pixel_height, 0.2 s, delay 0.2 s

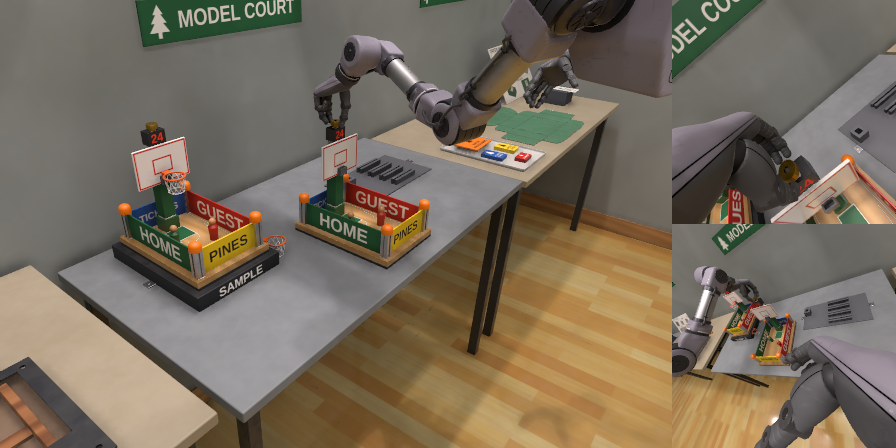R 557 344 1328, -28 48 -83, -75 43 51, 96, tips 15 -12 123, 26 105 124, 5 106 125, -16 106 122, -40 102 103. L 1 438 1358, 1 100 0, 71 0 -70, 33, tips 15 -23 124, 23 -71 125, 5 -70 125, -11 -40 65, -27 -38 59. Base. Camera 753, 0 49 87, 100 -1 0

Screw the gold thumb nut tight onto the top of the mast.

R550089410t500500500i500500500r500500500 L334120314499410500501t500500500i500499500m500500500r500500501l500500500 B500500500
